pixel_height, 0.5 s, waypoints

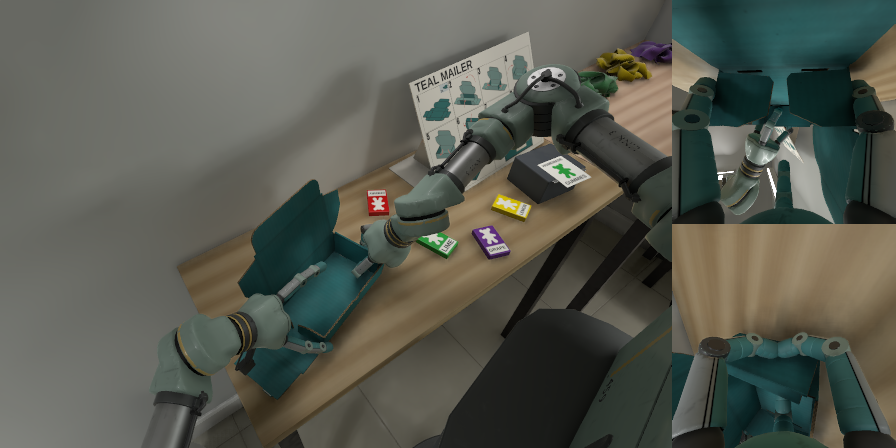R 41 658 491, -34 90 28, 28 38 -88, 11, tips 0 -14 130, 6 -4 131, -17 9 132. L -81 619 364, 53 58 62, -84 41 35, 142, tips 0 82 147, 74 -41 146, -70 -41 147. Base. Camera 675, -3 74 67, 100 4 0

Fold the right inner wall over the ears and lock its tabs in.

R371265014501505499489t500511492i478497483m520487482 L307301058500502500494t500497501i491504503m500500500 B500500500
